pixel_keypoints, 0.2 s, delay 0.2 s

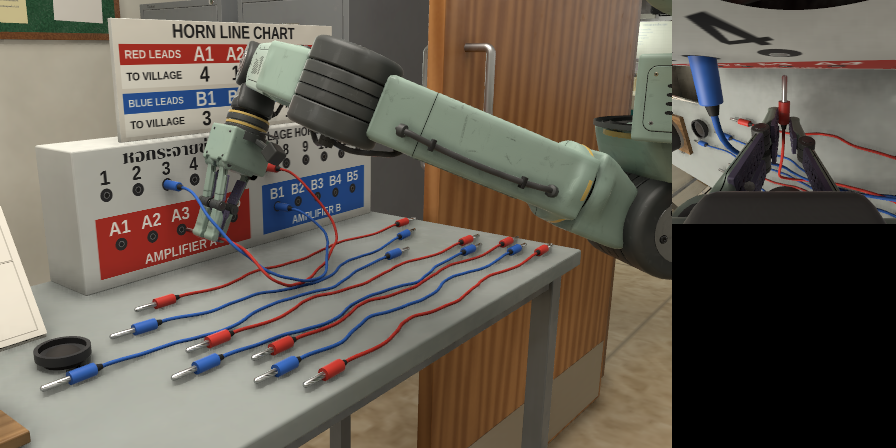R -178 6 987, -30 95 -4, 58 21 79, 12. Base. Camera 324, -1 -97 -25

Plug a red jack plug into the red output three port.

R403391499372506504383509495
